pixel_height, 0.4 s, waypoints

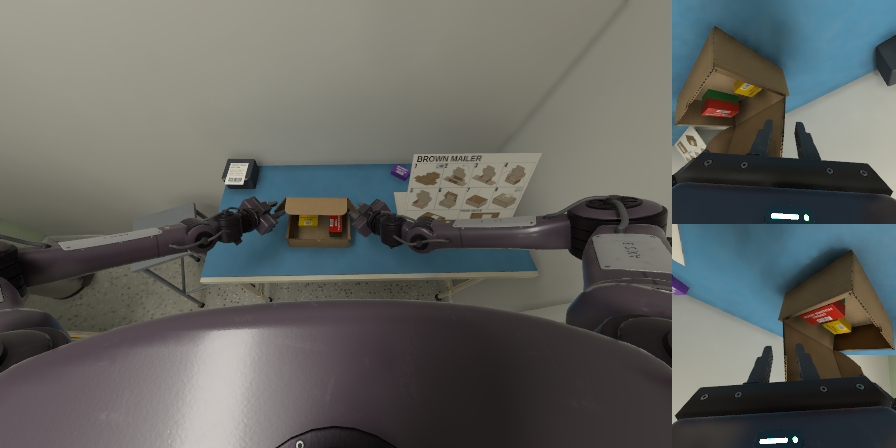R 71 643 402, -37 62 69, -72 28 -64, 32. L -196 643 408, 41 62 67, -69 -28 67, 31. Base. Camera 797, 0 88 48, 100 0 0

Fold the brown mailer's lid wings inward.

R356209154500500500494 L277208154501500501494 B500500500
